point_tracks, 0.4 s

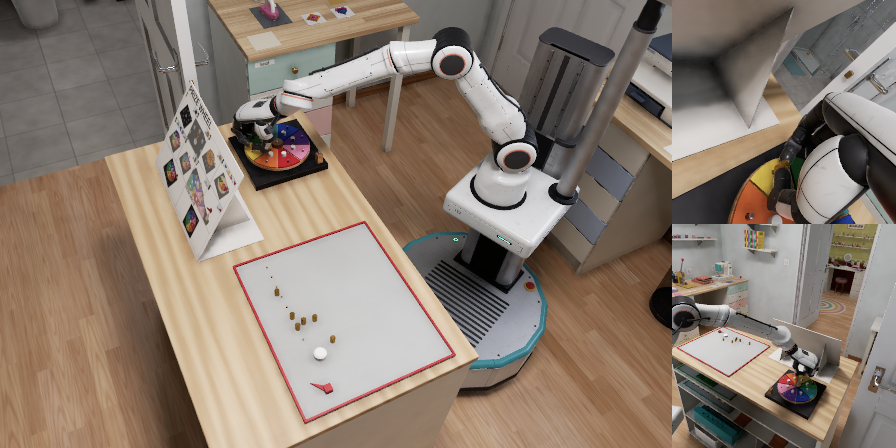R -256 -234 1784, -12 62 77, -86 -46 24, 0, tips 25 51 154, 26 79 156, 10 64 89, -14 61 79, -31 60 72. Base. Camera 1267, 5 -66 -75
0: (251.2, 116.3, 1.691)
1: (253.6, 147.7, 1.782)
2: (248.3, 144.9, 1.787)
3: (0.025, 0.051, 0.154)
4: (0.026, 0.079, 0.156)
5: (0.010, 0.064, 0.089)
6: (-0.014, 0.061, 0.079)
7: (-0.031, 0.060, 0.072)
base: (0.000, 0.000, 0.000)

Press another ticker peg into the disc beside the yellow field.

0: (251.5, 117.8, 1.697)
1: (254.0, 149.1, 1.788)
2: (248.7, 146.3, 1.793)
3: (0.026, 0.062, 0.150)
4: (0.028, 0.068, 0.151)
7: (-0.030, 0.060, 0.072)
